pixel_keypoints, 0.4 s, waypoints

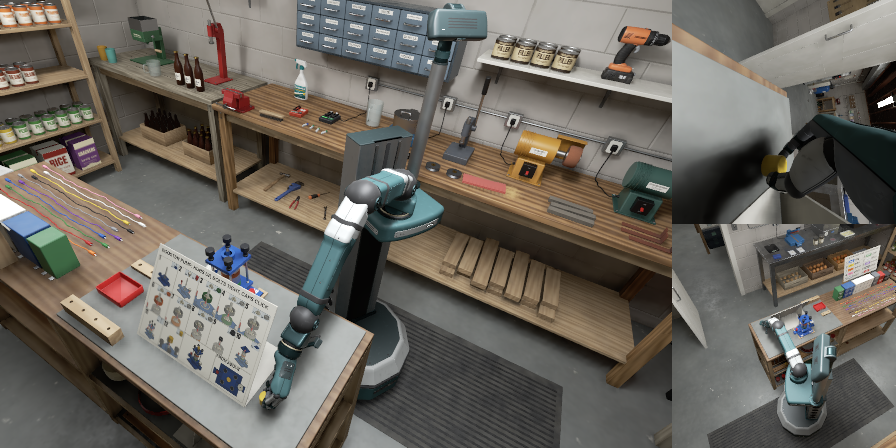R -186 460 958, -59 65 47, 6 62 -78, 11, tips 15 29 124, 15 66 125, 7 43 70. Base. Camera 1008, 9 -79 -61

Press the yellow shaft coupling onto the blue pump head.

R461678521438704516437714526t502525491i504476491m500500495 B500500500
